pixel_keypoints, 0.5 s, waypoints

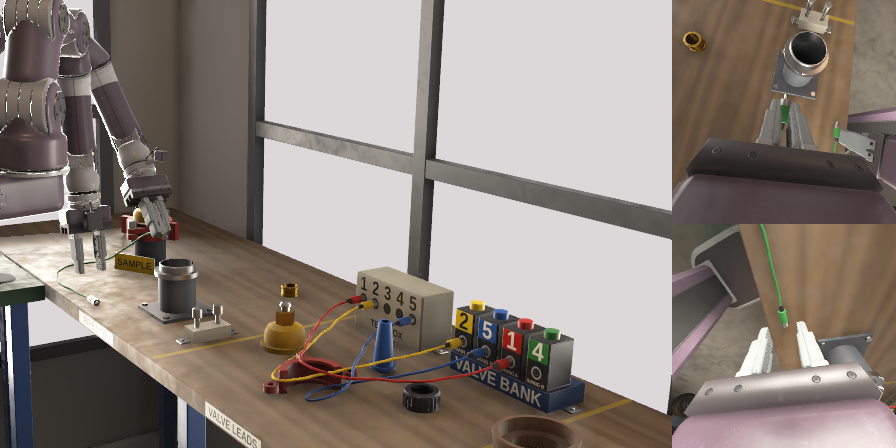R -510 88 1987, 7 99 10, 79 -12 60, 36. L -376 12 2051, 37 87 -32, -79 12 -60, 14. Base. Camera 631, 3 -97 -23

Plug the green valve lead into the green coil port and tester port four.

R252522502244610502270604502 L308435500321507502329506498 B500500500
